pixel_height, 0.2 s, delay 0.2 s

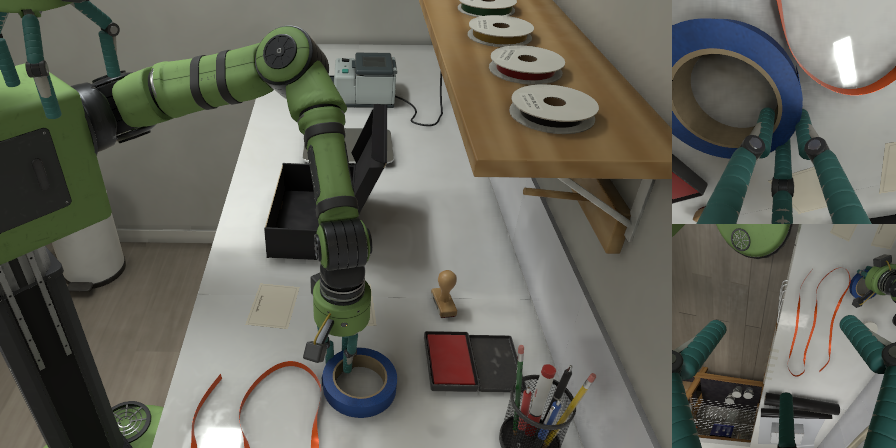R -279 254 566, 0 100 0, 72 0 69, 102. L 9 724 621, 0 100 0, -100 0 -7, 21. Camera 742, 0 60 80, 100 0 0

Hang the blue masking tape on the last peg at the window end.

R061091487 L341353027498498497479
